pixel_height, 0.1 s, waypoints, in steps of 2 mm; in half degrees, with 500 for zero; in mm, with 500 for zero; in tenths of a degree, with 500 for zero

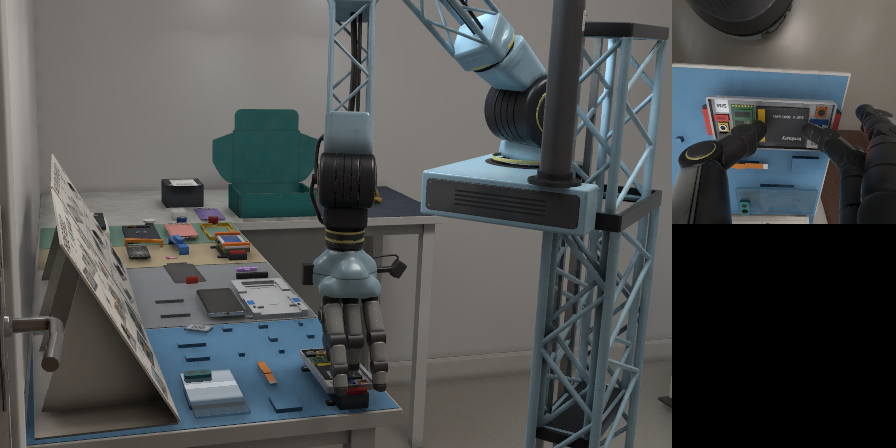R 22 481 1284, 0 100 -1, 30 0 -95, 44, tips 0 -34 176, 30 95 176, 0 33 178, -30 99 175. Base. Camera 1336, 1 21 98, 100 -3 0

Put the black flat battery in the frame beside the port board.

R339360424500500500485t500509498i500500500m500484496r500500500 B500500500
